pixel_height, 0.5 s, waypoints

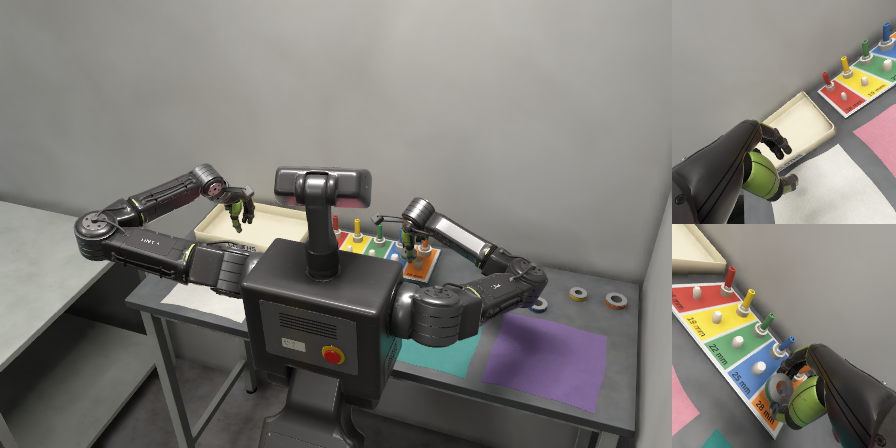R 150 1097 1428, -1 100 0, 6 0 100, 37, tips 14 20 124, 24 72 125, 6 72 125, -10 43 56, -22 42 51. L -300 1012 1472, 0 100 0, -37 0 -93, 29, tips 15 -25 125, 24 -68 125, 6 -69 126, -10 -40 66, -21 -39 60. Base. Camera 1172, -3 57 82, 100 5 0

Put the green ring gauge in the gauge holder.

R376243075500486500485t501522495i499488497m500490497r500500500l500500500 L242222161500500500501t500500500i500500500r500500500l500500500 B500500500
